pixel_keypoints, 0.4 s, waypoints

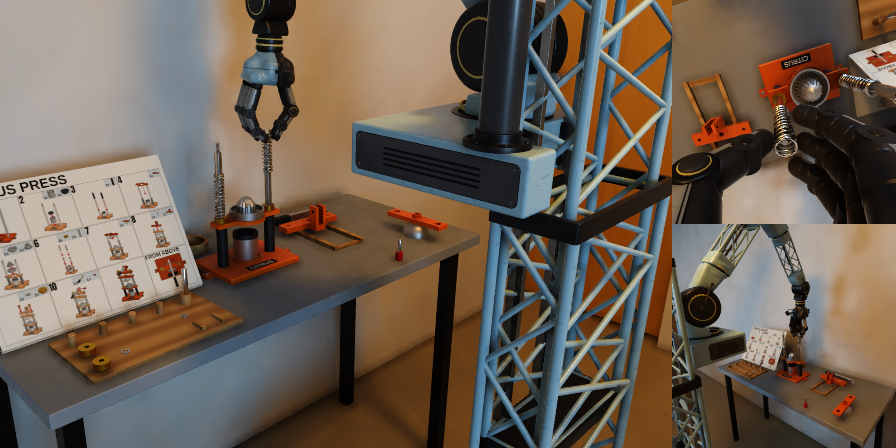R -157 -211 1534, -6 95 30, -90 7 -42, 19, tips 0 -21 176, 30 16 177, 0 21 178, -30 16 177. Base. Camera 629, 1 -94 -34

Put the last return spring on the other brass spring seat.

R433326516436404513426404518t500505498i500500500m500493498r500500499 B500500500
